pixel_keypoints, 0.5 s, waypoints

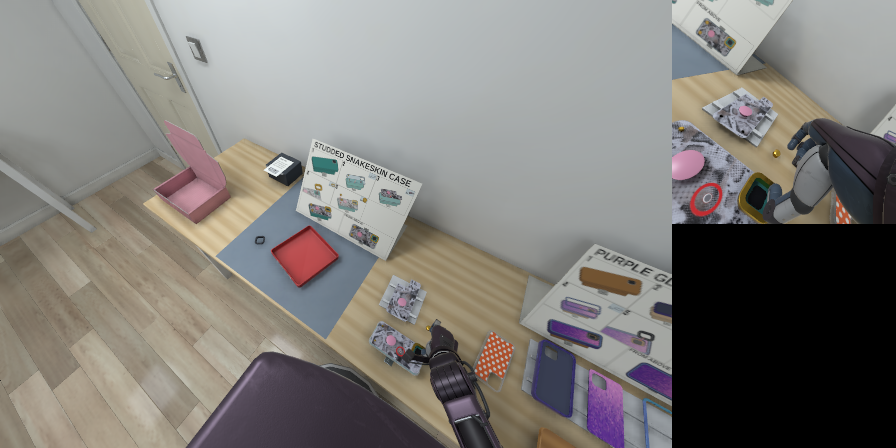R 245 317 644, -8 52 85, 54 -70 48, 31, tips 12 9 91, 13 69 91, 6 36 62, -8 34 53, -18 32 49. Base. Camera 771, 0 -60 -80

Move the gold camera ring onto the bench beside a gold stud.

R605684481578704480587673487t500500500i500500500m500500500r500500503l500500501 B500500500
